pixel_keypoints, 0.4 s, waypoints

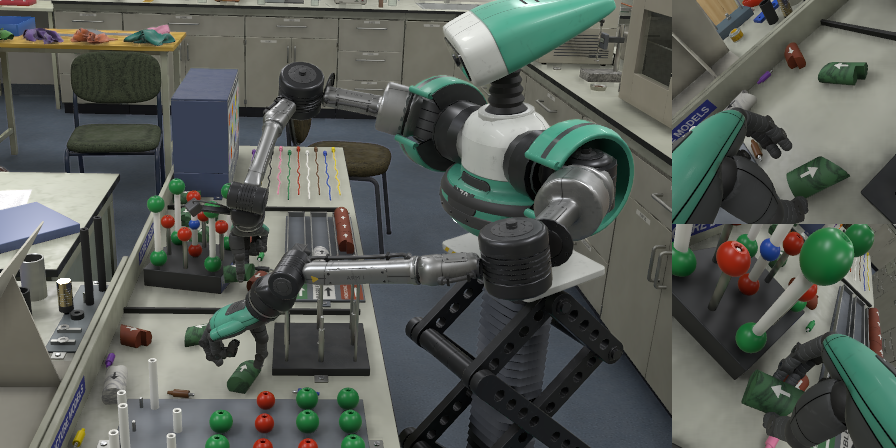R -194 95 1707, -4 93 36, -8 -36 93, 32, tips 15 23 124, 23 68 125, 6 71 125, -10 40 59, -21 40 53. L -160 223 1380, 2 86 51, 96 12 -24, 50, tips 15 -14 124, 24 -80 125, 6 -79 126, -10 -40 66, -22 -39 60. Base. Camera 1562, 3 -93 -36

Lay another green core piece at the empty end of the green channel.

R428453540424538544430528535t500512498i500493498m500493498r500501499l500500500 L397610500425703500382693501t500500500i500500500m500500500r500501500l501501499 B500500500
